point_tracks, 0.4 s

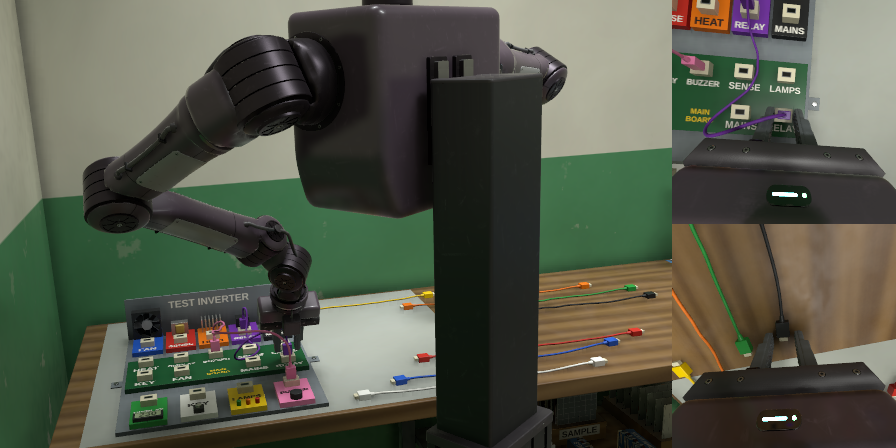R 283 204 1653, 4 97 23, 7 23 -97, 30. L -95 233 1433, -7 75 66, 98 -9 20, 28. Base. Camera 1442, -5 -97 -23
0: (461.1, 262.4, 1.625)
1: (458.8, 310.0, 1.677)
2: (464.1, 317.7, 1.629)
10: (287.8, 300.9, 1.353)
11: (298.3, 341.3, 1.437)
12: (274.0, 344.2, 1.428)
base: (0.000, 0.000, 0.000)

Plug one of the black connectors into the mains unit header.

0: (461.2, 262.5, 1.625)
1: (460.4, 312.4, 1.662)
2: (462.5, 315.5, 1.643)
10: (287.8, 300.9, 1.354)
11: (298.3, 341.4, 1.438)
12: (274.0, 344.3, 1.428)
